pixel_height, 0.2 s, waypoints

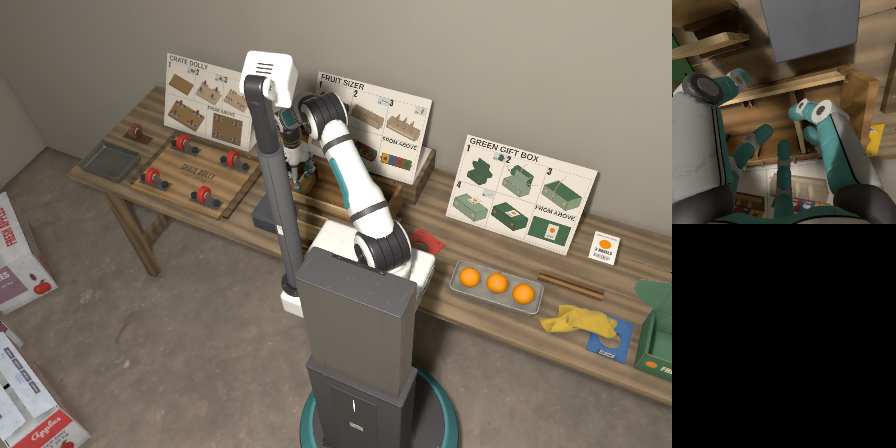R -224 1489 1410, 4 100 1, 7 -2 100, 74, tips 0 -70 147, 21 -7 147, 19 26 147, -19 26 147, -21 -7 146. Base. Camera 1653, -5 78 62, 100 7 0

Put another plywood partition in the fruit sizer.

R299182165500467498501t500500500i500500500m500501500r500501501l500500500 B500500500
